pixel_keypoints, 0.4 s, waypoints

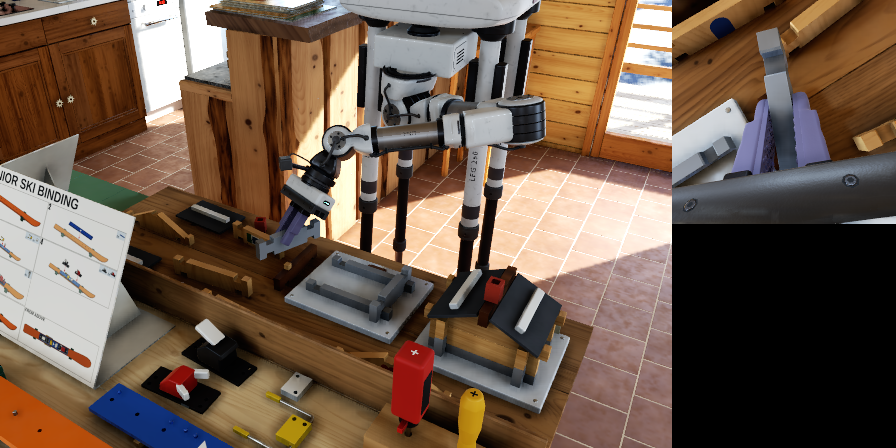R -108 26 1234, -52 85 7, -60 -42 68, 15. Base. Camera 750, 0 -86 -52

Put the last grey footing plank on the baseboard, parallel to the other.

R503450494485534489476529478
